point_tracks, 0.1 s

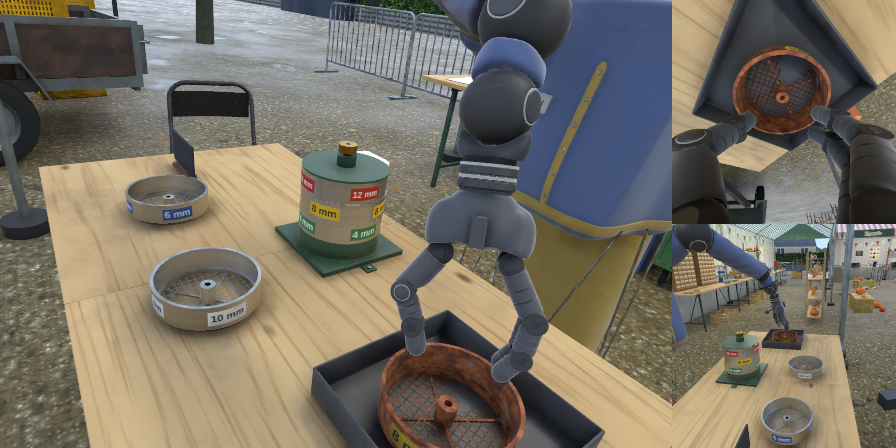R 139 139 484, -11 98 14, 94 15 -32, 71, tips 0 -49 176, 15 45 178, -15 45 178. Camera 445, 9 -88 -46
0: (475.8, 242.5, 0.468)
1: (418.6, 338.2, 0.499)
2: (502.5, 357.8, 0.470)
3: (0.000, -0.049, 0.176)
4: (0.015, 0.045, 0.178)
5: (-0.015, 0.045, 0.178)

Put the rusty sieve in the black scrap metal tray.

0: (488.5, 195.7, 0.458)
1: (429.6, 296.2, 0.490)
2: (515.4, 313.4, 0.461)
3: (0.000, -0.048, 0.176)
4: (0.015, 0.046, 0.178)
5: (-0.015, 0.046, 0.178)
